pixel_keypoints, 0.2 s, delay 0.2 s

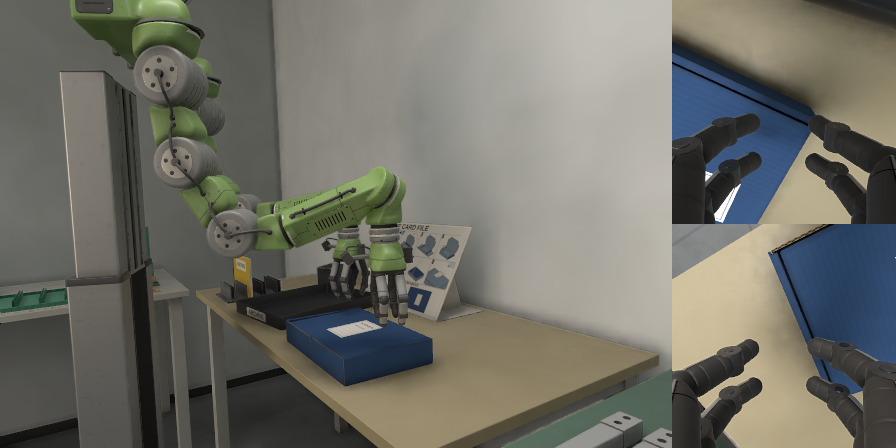R 108 184 896, 7 100 6, -8 -6 100, 39, tips 18 -27 146, 18 27 146, -18 27 146, -18 -27 146. L 40 186 1229, 3 99 10, 62 -10 78, 38, tips 18 27 147, 18 -27 147, -18 -27 147, -18 27 146. Base. Camera 388, -4 -100 -7

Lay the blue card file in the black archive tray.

R567549531576640530573630528i500500500m500500500r500500500 L489539483493599490481607480t500500500i500500500m500499500r500501500 B500500500
